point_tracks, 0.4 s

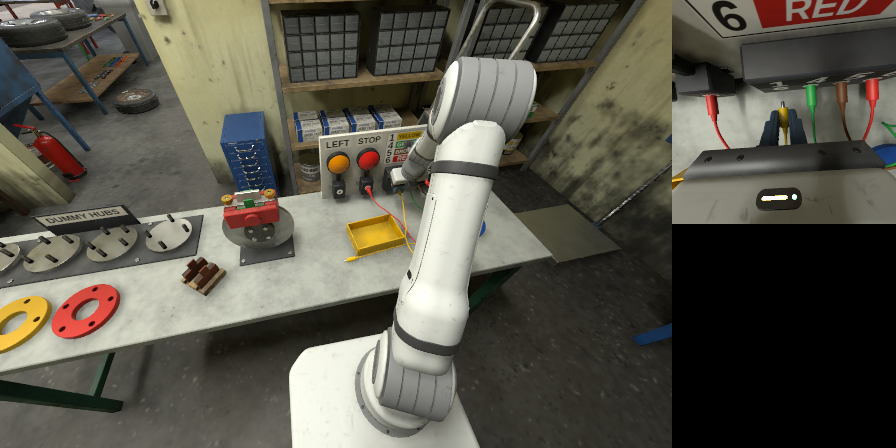R 226 -123 883, -8 32 94, 98 -15 13, 13. Base. Head -10 49. Camera 654, 0 -66 -75
0: (409.9, 171.5, 0.770)
1: (393.5, 189.5, 0.881)
2: (402.1, 188.3, 0.886)
base: (0.000, 0.000, 0.000)
head: (-0.181, 0.854)

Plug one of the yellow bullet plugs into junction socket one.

0: (407.3, 168.2, 0.782)
1: (393.1, 186.2, 0.893)
2: (398.3, 185.4, 0.896)
